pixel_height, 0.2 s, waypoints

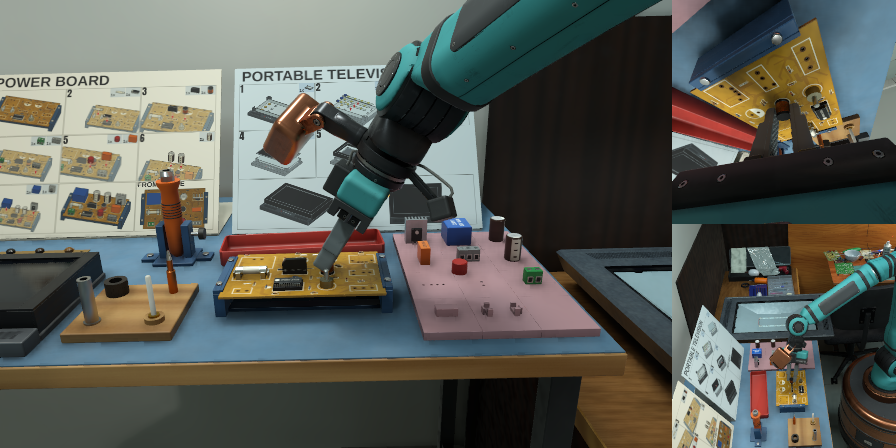R -16 239 569, -48 87 13, -26 0 -97, 16. Camera 283, -1 33 94, 100 2 0

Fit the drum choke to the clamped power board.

R327256043500500500510
